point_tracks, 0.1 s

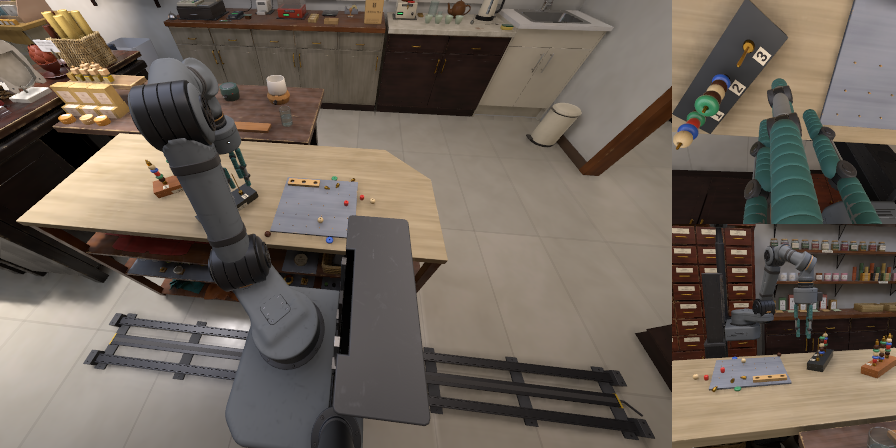R -320 -146 746, -1 58 81, 72 -56 41, 42. Camera 661, 0 -59 -81
0: (224.9, 148.6, 0.648)
1: (230.6, 183.8, 0.733)
2: (247.1, 174.8, 0.758)

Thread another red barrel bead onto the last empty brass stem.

0: (243.1, 151.7, 0.658)
1: (246.8, 186.1, 0.743)
2: (262.5, 177.1, 0.768)
